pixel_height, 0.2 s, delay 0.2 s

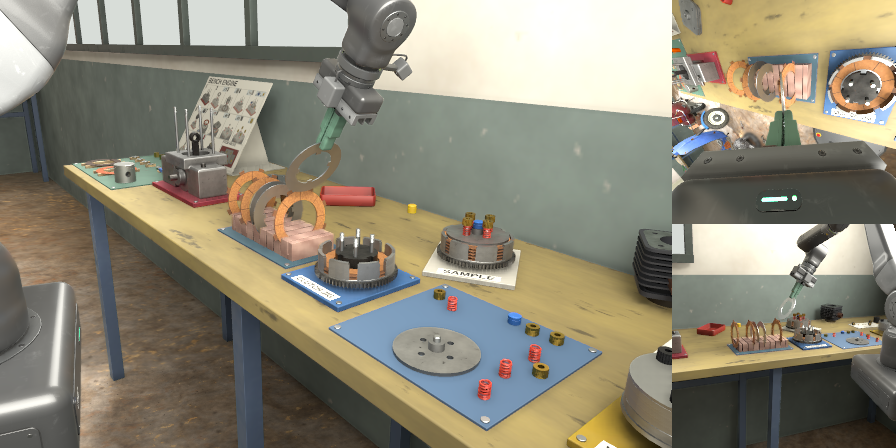R -15 144 889, -36 86 37, 55 51 -66, 1. Base. Camera 360, 0 31 95, 100 -2 0

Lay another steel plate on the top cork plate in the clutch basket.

R346170174524497523499 B500500500
